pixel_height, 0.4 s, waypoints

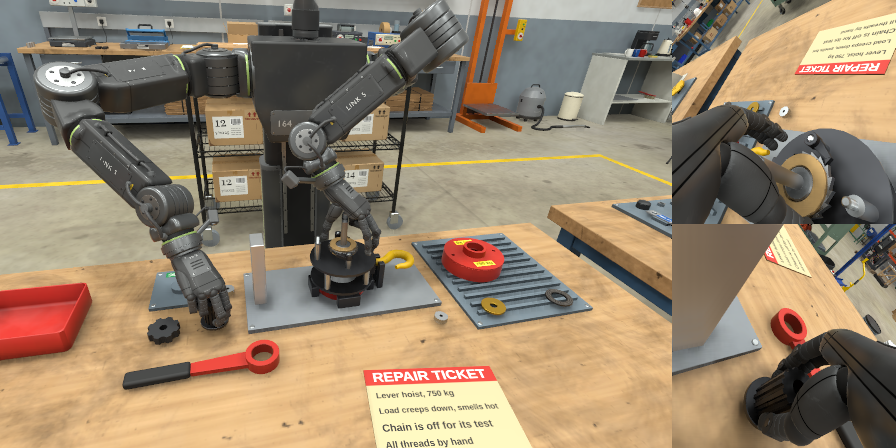R -193 474 519, 0 100 0, 70 0 -71, 28, tips 13 19 105, 20 59 105, 6 59 105, -8 34 52, -17 33 47. L 40 389 631, -1 100 -1, -90 -1 43, 81, tips 12 11 103, 20 -83 105, 5 -84 106, -8 -34 53, -18 -33 48. Base. Camera 508, 2 49 87, 100 -4 0

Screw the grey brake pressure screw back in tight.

R219262133500485500485t502521493i498488497m499489497r500500497l500500497 L359218166500509500499t500498501i500500500m500500500r500500502l500500501 B500500500
